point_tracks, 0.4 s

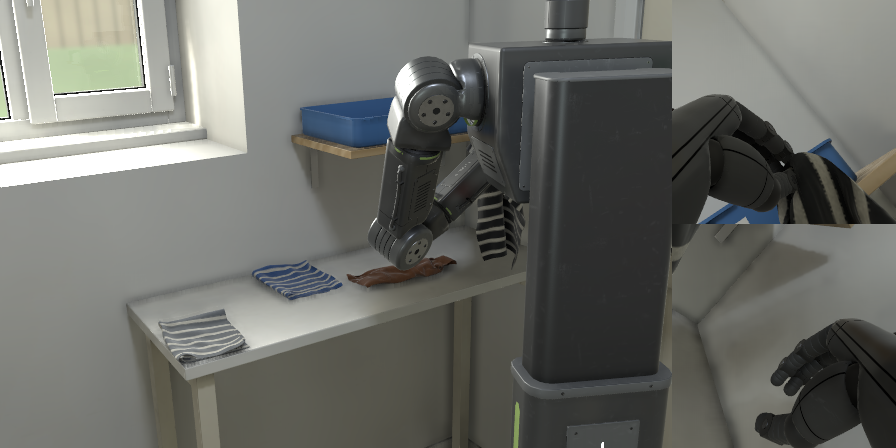R 525 3 1712, 0 58 81, -5 -81 58, 24, tips 13 21 105, 18 57 106, 3 58 105, -11 58 102, -23 60 92. L 354 -228 1600, 4 16 99, 1 99 -16, 0, tips 13 -37 102, 17 -49 105, 3 -48 105, -11 -43 102, -23 -44 92. Base. Camera 1420, -3 -96 -29
0: (570.3, 193.2, 1.614)
1: (558.7, 232.0, 1.699)
2: (554.5, 216.9, 1.725)
3: (0.013, 0.021, 0.105)
4: (0.018, 0.057, 0.106)
5: (0.003, 0.058, 0.105)
6: (-0.011, 0.058, 0.102)
7: (-0.023, 0.060, 0.092)
10: (505.0, 102.5, 1.481)
11: (494.8, 124.3, 1.598)
12: (494.3, 115.6, 1.601)
13: (0.013, -0.037, 0.102)
14: (0.017, -0.049, 0.105)
15: (0.003, -0.048, 0.105)
16: (-0.011, -0.043, 0.102)
17: (-0.023, -0.044, 0.092)
base: (0.000, 0.000, 0.000)

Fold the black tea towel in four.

0: (570.2, 193.2, 1.614)
1: (558.7, 231.9, 1.699)
2: (554.5, 216.8, 1.725)
3: (0.012, 0.021, 0.105)
4: (0.018, 0.058, 0.106)
10: (505.1, 102.6, 1.481)
11: (494.9, 124.5, 1.598)
12: (494.4, 115.6, 1.601)
13: (0.015, -0.051, 0.096)
14: (0.017, -0.038, 0.101)
15: (0.004, -0.043, 0.103)
